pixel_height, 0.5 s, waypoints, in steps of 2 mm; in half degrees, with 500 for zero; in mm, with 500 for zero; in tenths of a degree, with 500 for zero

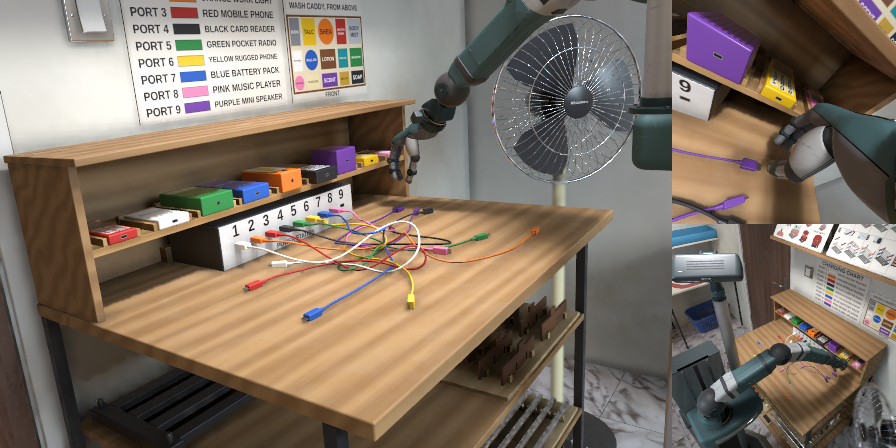R 138 256 1390, -16 99 -3, -54 -6 84, 26, tips 15 26 124, 24 67 126, 7 67 125. Base. Camera 1117, -2 25 97, 100 8 0

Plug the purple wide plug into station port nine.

R399177429521457474499t500500500i500500500m500500500 B500500500
